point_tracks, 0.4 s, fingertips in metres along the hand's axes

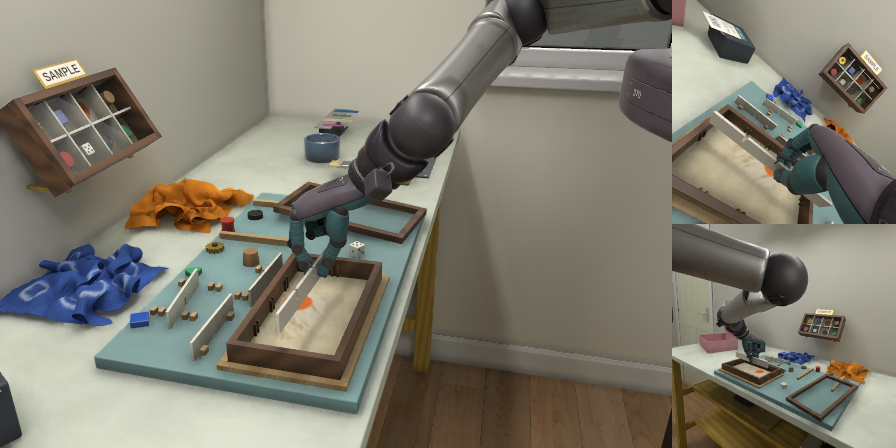R -25 57 836, -6 89 46, -96 -17 21, 0, tips 15 40 125, 23 55 126, 7 54 126, -10 42 56, -22 42 51. Base. Camera 1309, -1 -91 -41
0: (320.5, 183.2, 0.781)
1: (323.7, 266.9, 0.834)
2: (309.3, 264.2, 0.839)
3 thumb: (0.015, 0.040, 0.125)
4 index: (0.023, 0.055, 0.126)
5 middle: (0.007, 0.054, 0.126)
6 ring: (-0.010, 0.042, 0.056)
7 little: (-0.022, 0.042, 0.051)
base: (0.000, 0.000, 0.000)

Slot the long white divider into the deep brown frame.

0: (320.4, 189.9, 0.784)
1: (323.5, 272.6, 0.837)
2: (309.2, 269.8, 0.841)
3 thumb: (0.017, 0.054, 0.120)
4 index: (0.022, 0.049, 0.123)
5 middle: (0.005, 0.047, 0.123)
6 ring: (-0.011, 0.042, 0.056)
7 little: (-0.021, 0.042, 0.051)
